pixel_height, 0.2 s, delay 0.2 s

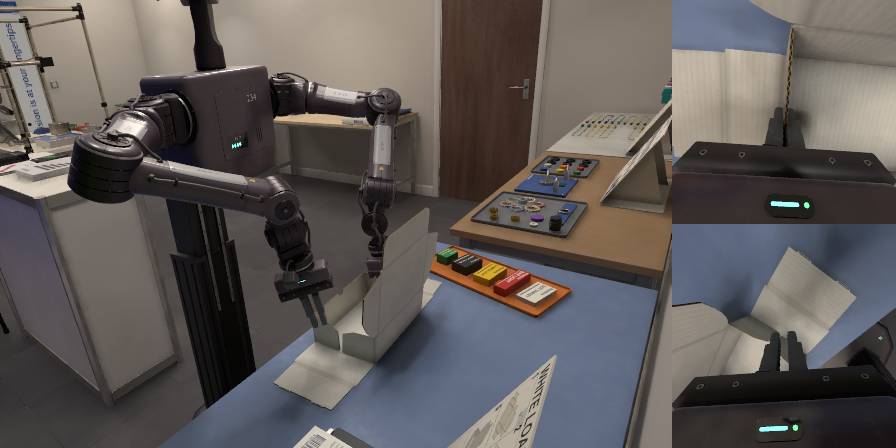R -76 543 803, 23 97 -4, -97 23 -6, 9. L 110 645 1052, 20 97 -14, -57 -1 -82, 3. Base. Camera 675, -3 38 93, 100 7 0

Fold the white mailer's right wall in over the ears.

R301327136491457483499 L393294024490500507498
